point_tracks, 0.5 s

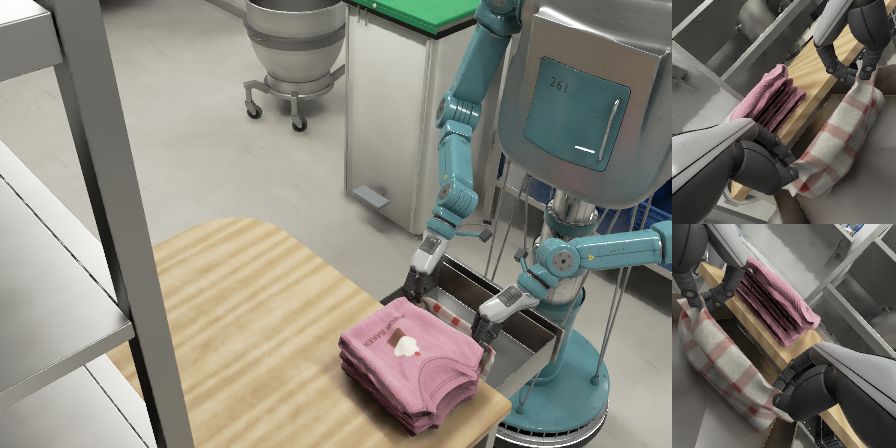R 179 153 1491, -14 85 52, -61 34 -72, 2, tips 13 41 123, 22 56 124, 4 60 125. L 301 237 1386, -14 84 52, 86 -15 48, 0, tips 18 -41 123, 24 -56 125, 5 -56 125. Base. Camera 1848, 0 -78 -62
0: (429.5, 247.9, 1.429)
1: (420.6, 291.7, 1.499)
2: (415.2, 295.9, 1.483)
3: (0.013, 0.041, 0.123)
4: (0.022, 0.056, 0.124)
5: (0.004, 0.060, 0.125)
10: (500.5, 293.6, 1.324)
11: (488.5, 339.7, 1.391)
12: (480.9, 342.1, 1.381)
13: (0.018, -0.041, 0.123)
14: (0.024, -0.056, 0.125)
15: (0.005, -0.056, 0.125)
base: (0.000, 0.000, 0.000)

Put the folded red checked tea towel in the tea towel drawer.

0: (434.4, 247.3, 1.443)
1: (426.7, 290.3, 1.514)
2: (421.8, 294.2, 1.500)
3: (0.019, 0.063, 0.113)
4: (0.020, 0.042, 0.118)
5: (0.005, 0.051, 0.121)
10: (504.4, 292.6, 1.338)
11: (494.3, 337.4, 1.407)
12: (486.7, 340.0, 1.398)
13: (0.018, -0.064, 0.113)
14: (0.020, -0.039, 0.118)
15: (0.005, -0.048, 0.121)
